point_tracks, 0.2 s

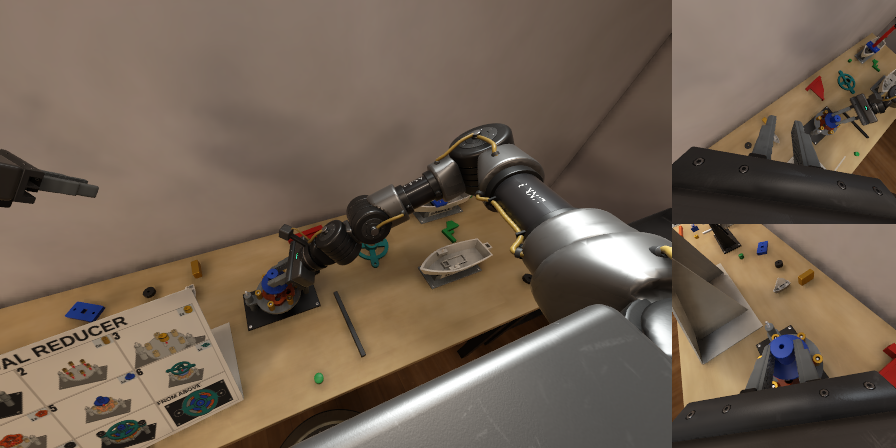R -151 129 657, -75 43 50, 0 -75 66, 27. L -429 -62 450, 32 9 94, 87 37 -33, 23. Base. Camera 711, 0 -66 -75
0: (308.2, 257.3, 0.598)
1: (272.5, 283.8, 0.642)
2: (275.4, 267.0, 0.673)
10: (-34.0, 165.4, 0.337)
11: (88.5, 190.4, 0.443)
12: (74.2, 182.2, 0.457)
base: (0.000, 0.000, 0.000)

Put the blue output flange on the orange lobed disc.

0: (308.4, 260.0, 0.606)
1: (274.1, 281.1, 0.659)
2: (275.3, 274.0, 0.672)
10: (-34.1, 165.5, 0.337)
11: (88.4, 190.4, 0.444)
12: (74.2, 182.2, 0.457)
